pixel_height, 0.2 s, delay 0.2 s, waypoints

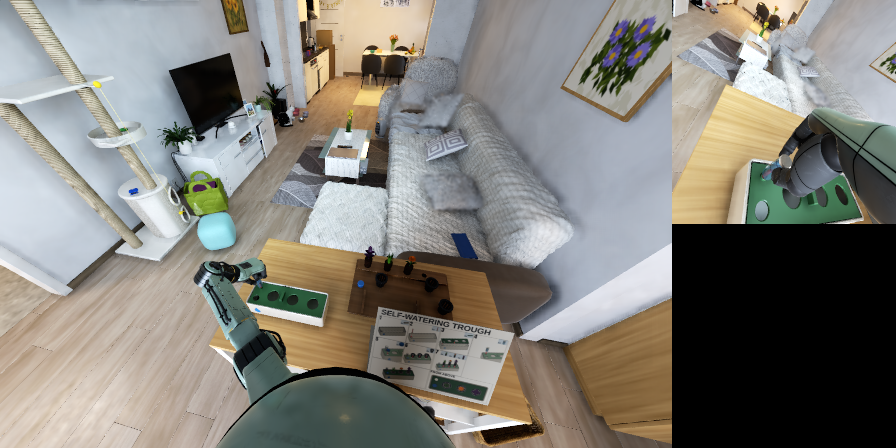R -339 842 518, 4 100 5, 59 -6 80, 6, tips 20 40 148, 21 76 149, 9 54 76, -14 52 67. Base. Camera 995, 0 70 71, 100 0 0

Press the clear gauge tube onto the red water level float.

R256279144500500500494t503523492i503479493m500500500r500499500 B500500500
